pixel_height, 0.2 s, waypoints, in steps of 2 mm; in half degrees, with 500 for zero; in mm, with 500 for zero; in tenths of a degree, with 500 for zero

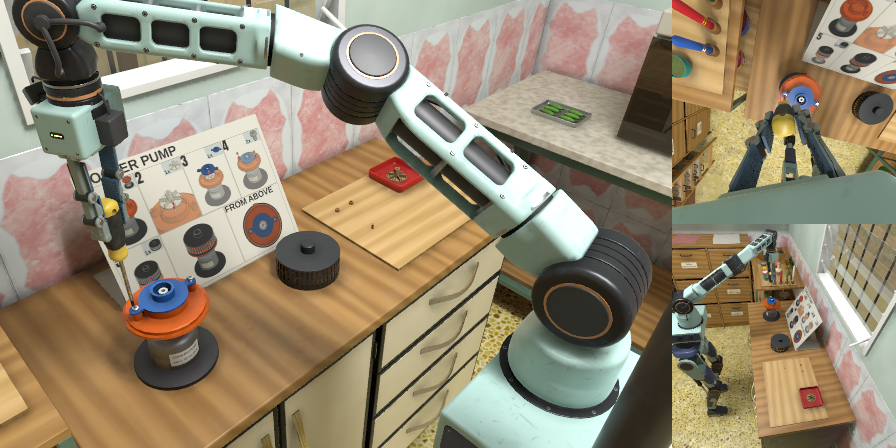R -307 450 625, -1 100 1, 25 -1 97, 32. Base. Camera 1637, 2 59 81, 100 -3 0

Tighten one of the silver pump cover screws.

R108218593500446499491 B500500500
